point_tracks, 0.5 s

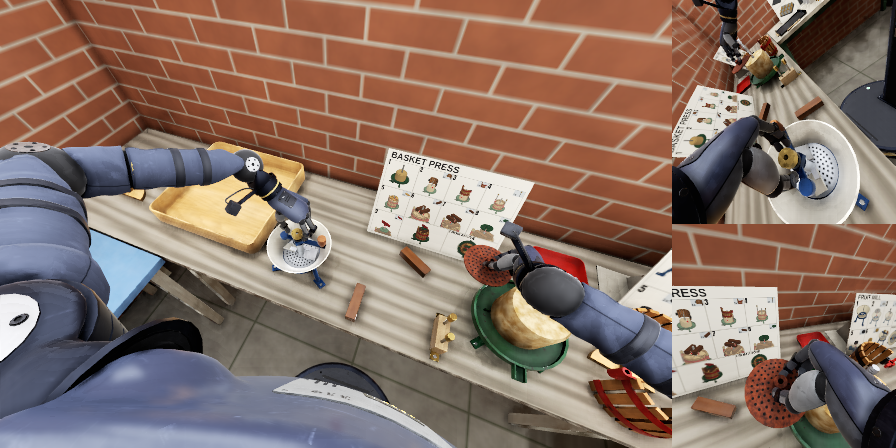R 373 90 601, -20 22 95, 88 -40 28, 7, tips 16 32 125, 16 63 125, 7 45 63, -10 43 56, -22 41 51. L -110 23 702, -1 58 81, -94 -27 18, 38, tips 15 -20 124, 24 -73 125, 7 -73 126, -10 -40 66, -22 -39 59. Base. Head 17 55. Camera 1543, 0 -57 -82
0: (541.6, 256.2, 0.487)
1: (488.0, 263.4, 0.598)
2: (495.9, 258.5, 0.605)
3: (0.016, 0.032, 0.125)
4: (0.016, 0.063, 0.125)
5: (0.007, 0.045, 0.063)
6: (-0.010, 0.043, 0.056)
7: (-0.022, 0.041, 0.051)
10: (289.6, 203.4, 0.604)
11: (285.8, 228.4, 0.707)
12: (305.0, 234.3, 0.696)
13: (0.015, -0.020, 0.124)
14: (0.024, -0.073, 0.125)
15: (0.007, -0.073, 0.126)
16: (-0.010, -0.040, 0.066)
17: (-0.022, -0.039, 0.059)
base: (0.000, 0.000, 0.000)
head: (0.297, 0.959)

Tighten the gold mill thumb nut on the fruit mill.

0: (541.6, 256.1, 0.487)
1: (489.0, 262.9, 0.599)
2: (495.0, 259.2, 0.604)
3: (0.017, 0.043, 0.122)
4: (0.017, 0.050, 0.121)
5: (0.006, 0.044, 0.063)
7: (-0.021, 0.041, 0.051)
10: (288.9, 204.0, 0.602)
11: (284.7, 234.5, 0.695)
12: (305.5, 229.1, 0.705)
13: (0.016, -0.019, 0.124)
14: (0.024, -0.074, 0.125)
